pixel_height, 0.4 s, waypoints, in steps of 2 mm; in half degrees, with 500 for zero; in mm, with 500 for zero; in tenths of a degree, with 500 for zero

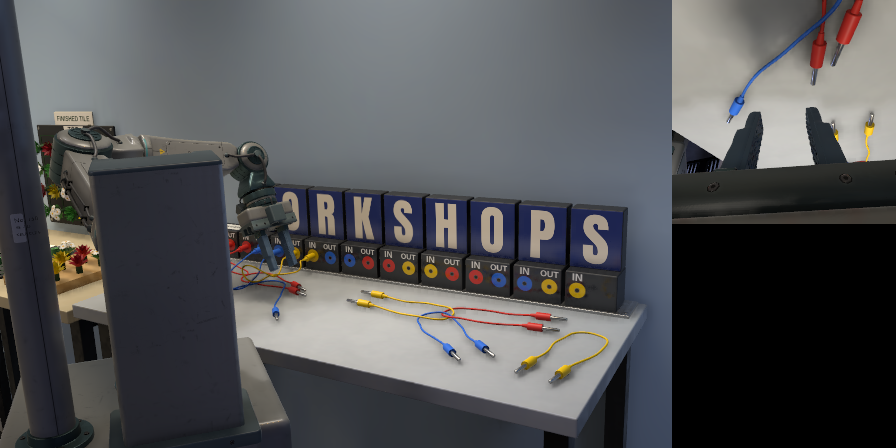R -131 409 1409, 29 90 -34, 74 1 67, 38. Base. Camera 1371, -1 23 97, 100 5 0

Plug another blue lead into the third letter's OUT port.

R272272477500560500500 B500500500
